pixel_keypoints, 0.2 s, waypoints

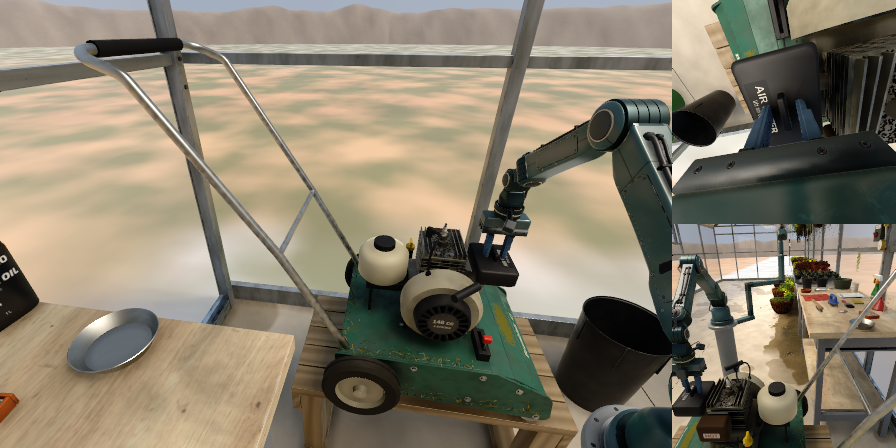R 445 80 906, 0 86 51, -99 -8 13, 34. Camera 1390, 0 -86 -51

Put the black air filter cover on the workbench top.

R668485500661542502653541498
